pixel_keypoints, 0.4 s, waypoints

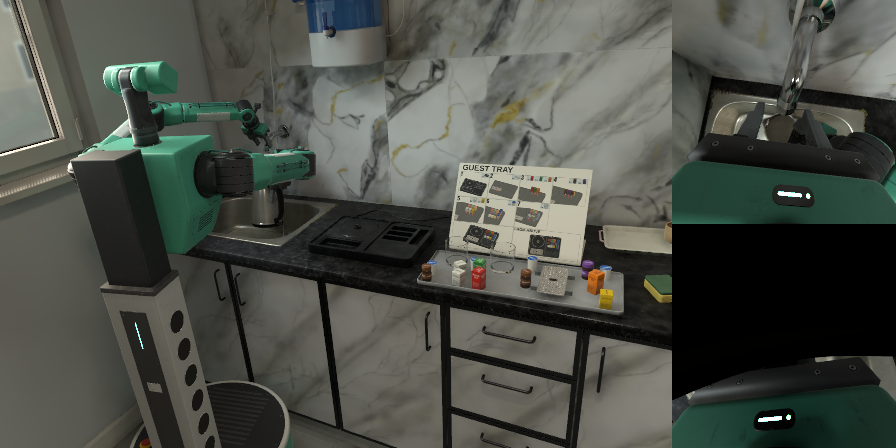R -272 -109 2241, -22 83 51, 71 -23 67, 29. L -320 -355 2222, 26 52 82, 87 23 -43, 56. Base. Camera 804, -10 -91 -39

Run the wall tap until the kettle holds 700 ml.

R444426501437462506441461497 L418353502433382504422379501 B500500500
